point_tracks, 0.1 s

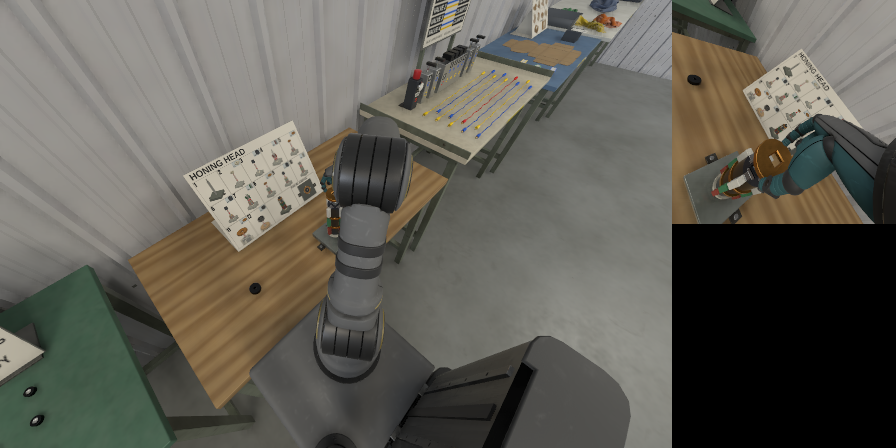R -4 -96 742, -2 64 77, -93 -29 22, 34, tips 13 7 105, 12 70 105, 6 37 53. Base. Camera 761, 0 -61 -80
0: (334.5, 157.0, 0.650)
1: (342.2, 193.3, 0.736)
2: (325.5, 188.6, 0.748)
3: (0.013, 0.007, 0.105)
4: (0.012, 0.070, 0.105)
5: (0.006, 0.037, 0.053)
base: (0.000, 0.000, 0.000)

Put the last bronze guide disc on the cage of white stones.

0: (334.9, 159.2, 0.661)
1: (339.5, 194.9, 0.746)
2: (327.6, 191.6, 0.755)
3: (0.014, 0.021, 0.103)
4: (0.014, 0.056, 0.104)
